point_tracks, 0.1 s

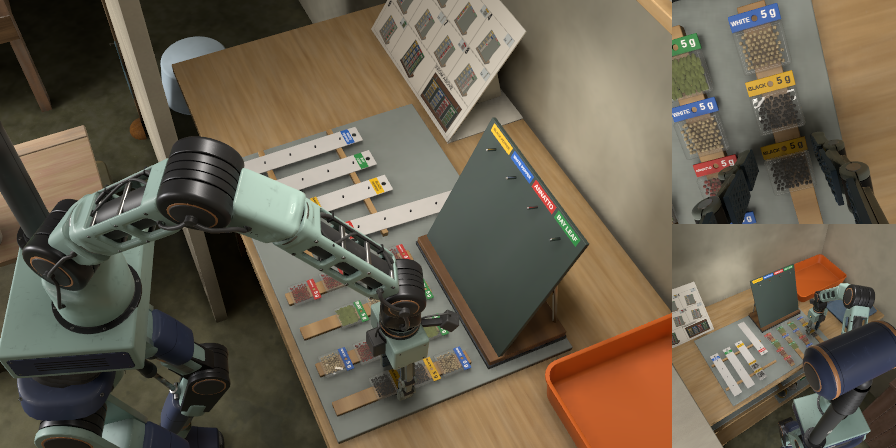R 105 260 1368, 3 59 80, 38 74 -56, 57. Base. Camera 1303, -3 -60 -80
0: (397.5, 339.9, 1.271)
1: (386.1, 354.3, 1.389)
2: (404.8, 391.7, 1.346)
base: (0.000, 0.000, 0.000)

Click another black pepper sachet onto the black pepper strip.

0: (397.2, 341.3, 1.274)
1: (386.0, 355.6, 1.392)
2: (404.7, 392.9, 1.349)
